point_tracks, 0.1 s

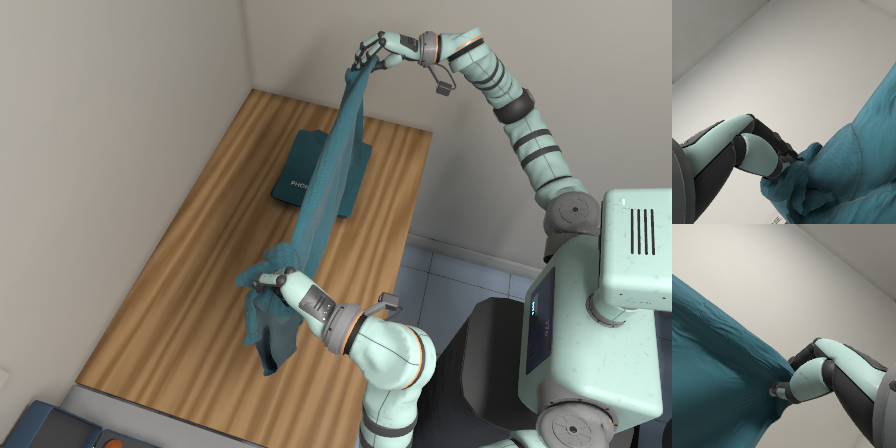R 49 -311 907, -80 32 51, -60 -46 -65, 0, tips 13 29 105, 18 41 105, 4 42 107. L -95 85 636, -71 2 70, 51 70 49, 0, tips 13 -33 105, 18 -41 105, 4 -43 106. Base. Camera 2061, 5 -55 -83
0: (414.1, 31.7, 0.846)
1: (362.9, 67.7, 0.914)
2: (357.1, 60.7, 0.901)
3: (0.013, 0.029, 0.105)
4: (0.018, 0.041, 0.105)
5: (0.004, 0.042, 0.107)
10: (326.6, 292.1, 0.552)
11: (270.1, 289.4, 0.641)
12: (261.6, 280.1, 0.631)
13: (0.013, -0.033, 0.105)
14: (0.018, -0.041, 0.105)
15: (0.004, -0.043, 0.106)
base: (0.000, 0.000, 0.000)

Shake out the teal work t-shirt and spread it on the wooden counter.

0: (412.5, 39.0, 0.854)
1: (361.9, 74.0, 0.922)
2: (356.1, 67.2, 0.909)
3: (0.019, 0.069, 0.083)
4: (0.014, 0.016, 0.091)
5: (0.005, 0.026, 0.097)
10: (326.0, 294.1, 0.541)
11: (268.5, 291.1, 0.630)
12: (259.8, 281.7, 0.620)
13: (0.019, -0.070, 0.082)
14: (0.015, -0.018, 0.091)
15: (0.004, -0.028, 0.097)
